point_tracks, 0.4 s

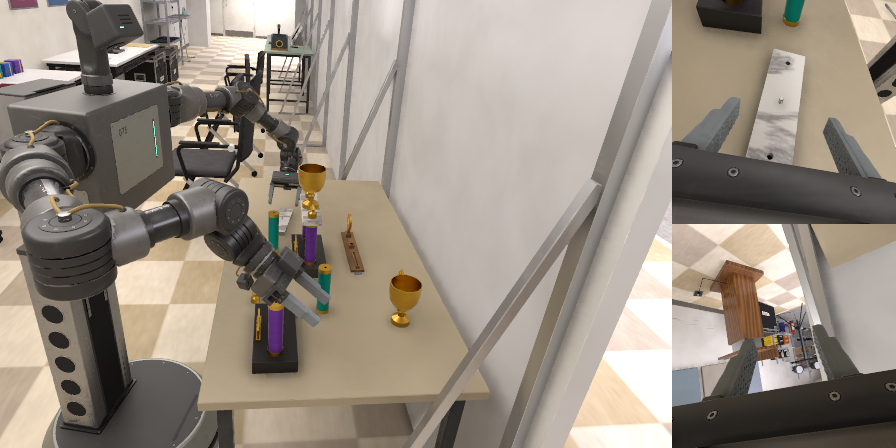R -33 155 852, 75 65 10, 25 -42 87, 60. L -199 -85 1745, -9 89 -44, -100 -9 3, 90. Base. Camera 786, 7 -89 -45
0: (267.4, 265.1, 0.841)
1: (310.7, 319.7, 0.818)
2: (323.0, 294.8, 0.887)
10: (286.8, 173.9, 1.798)
11: (268.1, 199.4, 1.747)
12: (297.0, 201.9, 1.743)
base: (0.000, 0.000, 0.000)

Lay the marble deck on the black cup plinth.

0: (267.2, 265.2, 0.840)
1: (310.5, 319.9, 0.817)
2: (322.8, 294.9, 0.887)
10: (287.8, 179.8, 1.797)
11: (268.8, 205.5, 1.748)
12: (297.5, 208.2, 1.743)
